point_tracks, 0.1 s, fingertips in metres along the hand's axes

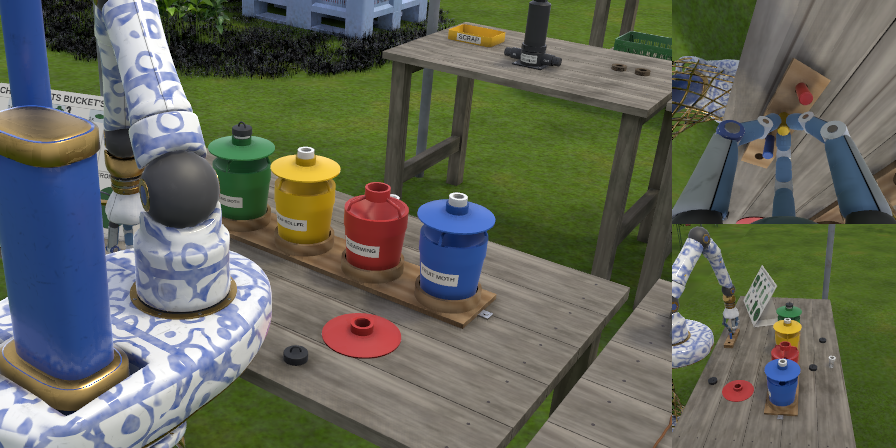R -394 67 1689, -4 89 45, 62 -33 71, 9, tips 0 -13 146, 10 6 146, -12 6 146. Base. Camera 875, 4 -90 -44
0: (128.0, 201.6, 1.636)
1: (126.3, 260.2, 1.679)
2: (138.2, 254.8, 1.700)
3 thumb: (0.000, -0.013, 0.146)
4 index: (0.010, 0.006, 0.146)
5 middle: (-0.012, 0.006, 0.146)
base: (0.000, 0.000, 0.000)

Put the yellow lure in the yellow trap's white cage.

0: (128.2, 200.4, 1.634)
1: (127.0, 258.9, 1.678)
2: (137.9, 253.9, 1.697)
3 thumb: (0.000, 0.007, 0.135)
4 index: (-0.014, -0.008, 0.129)
5 middle: (0.012, -0.007, 0.129)
